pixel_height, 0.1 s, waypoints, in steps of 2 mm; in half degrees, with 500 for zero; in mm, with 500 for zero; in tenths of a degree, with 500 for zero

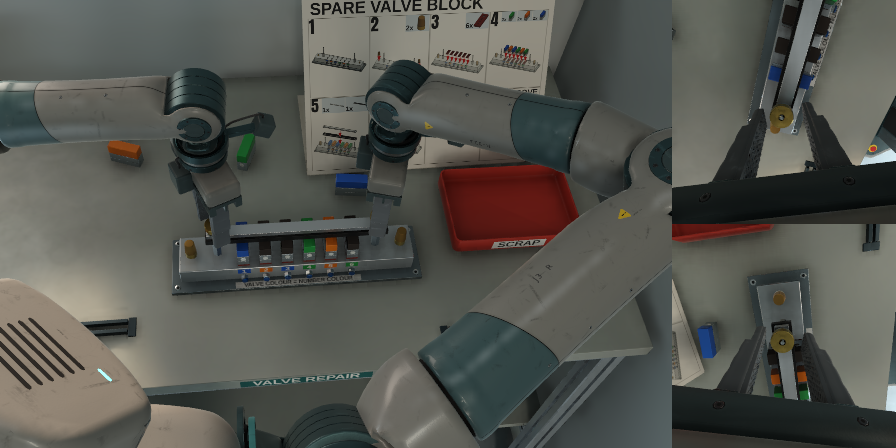R 117 930 643, 0 100 0, -16 0 -99, 44. L -132 931 615, 0 100 0, 49 0 -87, 44. Base. Camera 1854, 4 83 56, 100 -5 0

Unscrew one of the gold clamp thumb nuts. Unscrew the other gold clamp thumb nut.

R379214461500476500473 L212224461500476500473 B500499499
